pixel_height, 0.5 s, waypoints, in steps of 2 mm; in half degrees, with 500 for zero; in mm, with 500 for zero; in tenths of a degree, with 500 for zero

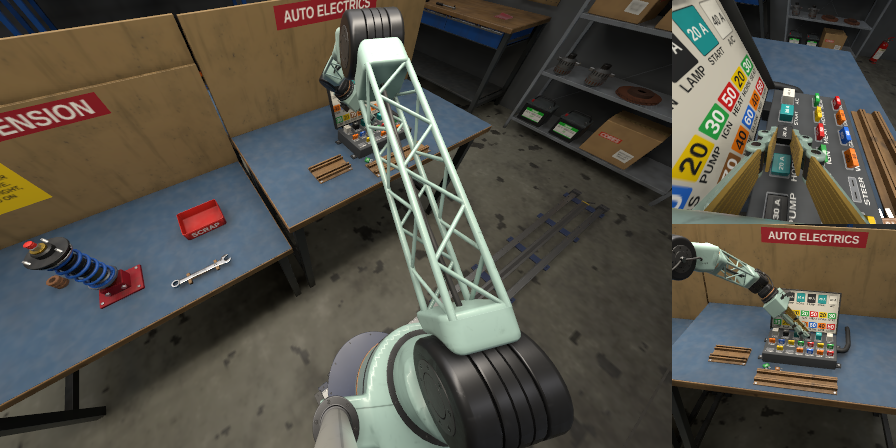R 179 650 1132, 58 73 37, 55 -1 -84, 26. Base. Camera 1584, 0 82 57, 100 0 0

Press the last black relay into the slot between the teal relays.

R369116468500499500515 B500500500
